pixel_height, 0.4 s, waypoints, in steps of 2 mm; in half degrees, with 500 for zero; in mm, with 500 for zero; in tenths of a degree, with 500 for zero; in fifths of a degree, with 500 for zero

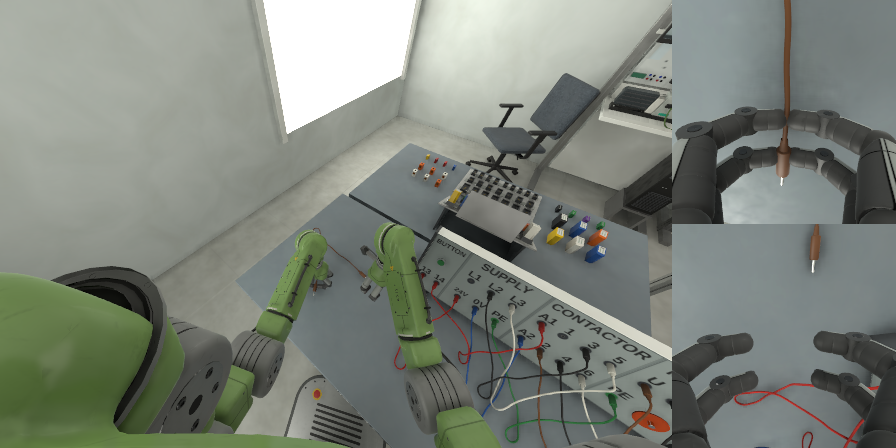R 139 688 311, 0 100 0, 72 0 69, 46, tips 18 -31 131, 18 31 131, -18 31 131, -18 -31 130. L -72 788 369, 0 100 1, 99 0 -14, 0, tips 18 9 129, 18 -6 128, -18 -11 129, -18 12 129. Base. Head 14 50. Camera 1661, 0 77 64, 100 0 0

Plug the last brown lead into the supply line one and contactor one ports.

R374279481500500500501t500500501i500499500m500500500r500500500 L315267461499499500500t500494496i500512493m500514493r500487493 B500500500
